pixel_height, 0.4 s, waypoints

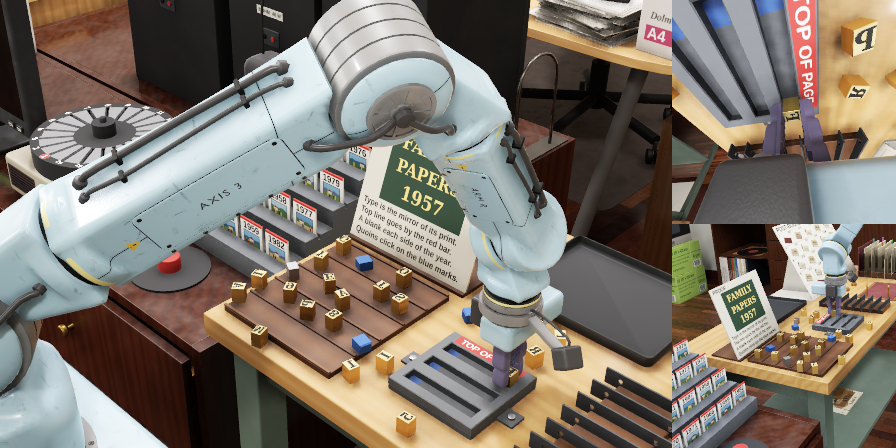R 188 744 876, 0 100 0, 71 0 71, 16. Base. Camera 769, 0 53 85, 100 1 0

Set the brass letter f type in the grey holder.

R504374023500500500495 B500500500
